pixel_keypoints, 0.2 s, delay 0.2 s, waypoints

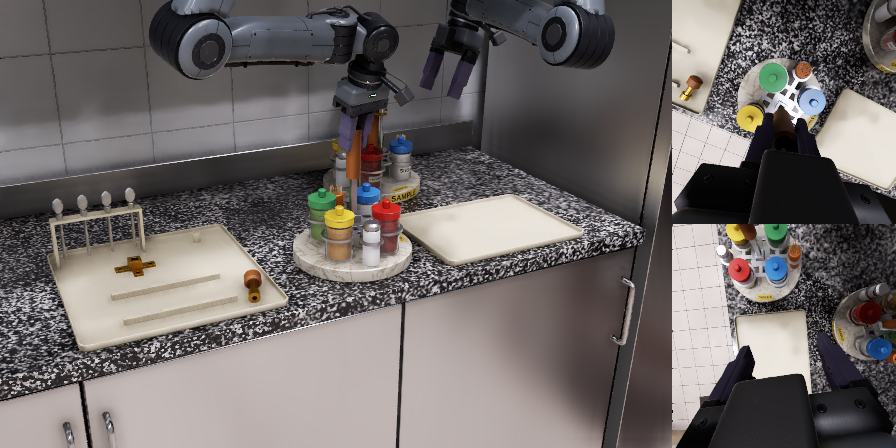R 212 -276 1599, -32 93 19, -52 -34 79, 80. L 31 -155 1487, -17 81 56, 75 -26 61, 27. Base. Camera 1522, 1 -92 -39

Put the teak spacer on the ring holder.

R624210500 L527337516523417514508423518 B500500500
